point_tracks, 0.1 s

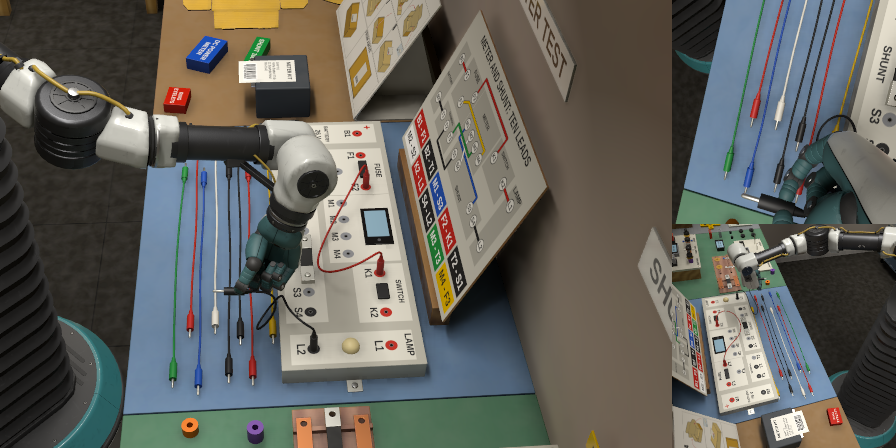R -142 106 1303, -45 88 -13, -2 13 99, 0, tips 17 35 106, 20 57 108, 7 45 63, -10 43 56, -22 42 51. Base. Camera 1131, 3 -72 -69
0: (274.7, 223.2, 1.319)
1: (236.0, 296.5, 1.293)
2: (237.2, 297.2, 1.313)
3: (0.017, 0.035, 0.106)
4: (0.020, 0.057, 0.108)
5: (0.007, 0.045, 0.063)
6: (-0.010, 0.043, 0.056)
7: (-0.022, 0.042, 0.051)
base: (0.000, 0.000, 0.000)

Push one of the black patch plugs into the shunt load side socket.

0: (287.6, 220.5, 1.319)
1: (246.2, 292.3, 1.296)
2: (249.4, 293.9, 1.316)
3: (0.019, 0.043, 0.102)
4: (0.020, 0.049, 0.104)
